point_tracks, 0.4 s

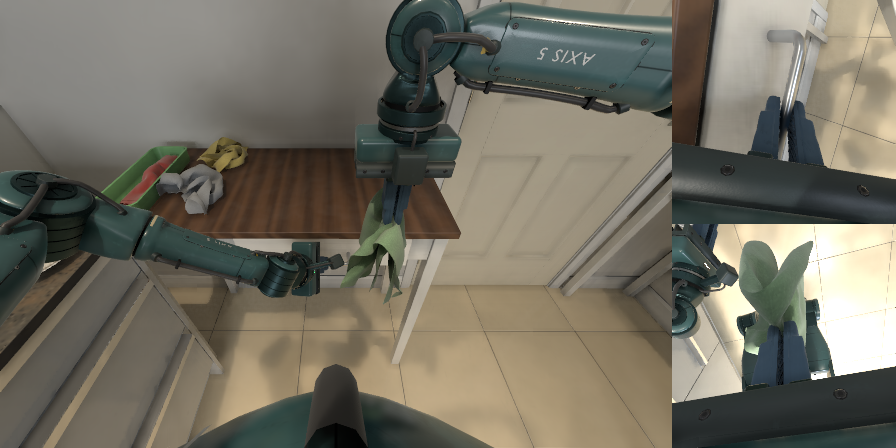R 79 -13 374, 1 75 66, 100 0 -1, 2. L -32 98 657, 34 4 94, 0 100 -5, 10. Base. Head 0 42. Camera 1284, 0 -74 -67
0: (405.6, 130.1, 0.295)
1: (383.3, 213.6, 0.374)
2: (399.2, 213.5, 0.374)
10: (299.9, 268.3, 0.544)
11: (322.1, 268.6, 0.657)
12: (322.1, 256.6, 0.658)
base: (0.000, 0.000, 0.000)
head: (0.000, 0.732)

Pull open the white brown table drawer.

0: (405.8, 130.1, 0.294)
1: (383.1, 213.7, 0.374)
2: (399.6, 213.6, 0.373)
10: (298.4, 282.2, 0.517)
11: (321.9, 278.2, 0.630)
12: (322.0, 269.7, 0.631)
